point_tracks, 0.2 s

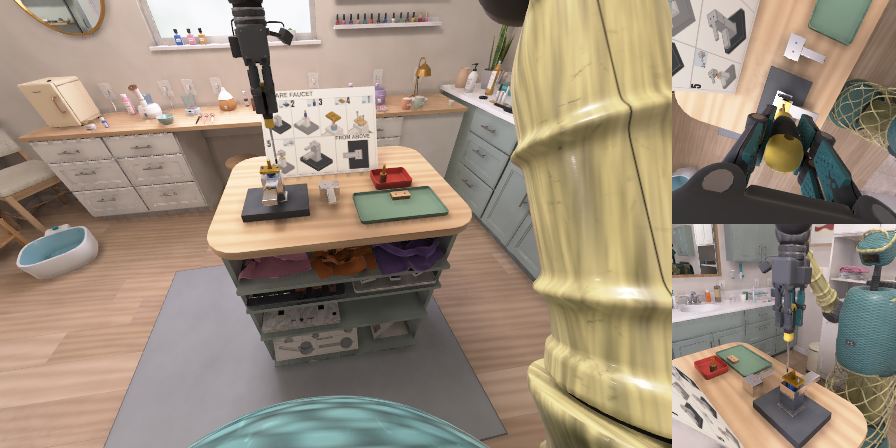R -171 -296 585, 2 76 65, 21 63 -74, 31. Base. Camera 462, -2 -76 -65
0: (253.1, 39.9, 0.507)
1: (265.0, 99.1, 0.604)
2: (264.9, 104.5, 0.566)
base: (0.000, 0.000, 0.000)

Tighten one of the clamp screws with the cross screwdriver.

0: (250.7, 33.7, 0.499)
1: (261.9, 95.4, 0.592)
2: (264.5, 99.2, 0.562)
